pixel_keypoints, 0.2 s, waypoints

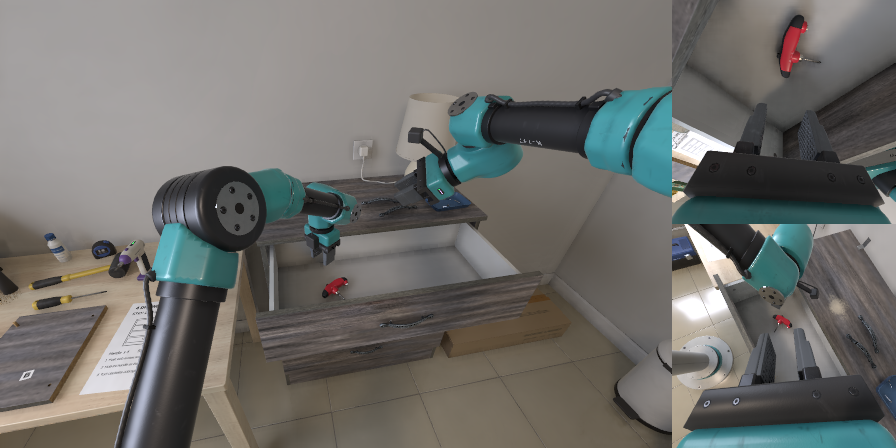R 151 -71 631, -70 34 63, 16 -78 61, 26. L -40 94 845, 0 83 56, 73 38 -56, 41. Camera 739, 0 -82 -57

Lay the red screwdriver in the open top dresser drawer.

R617414500566462500566441500 L484473463493532465478520466
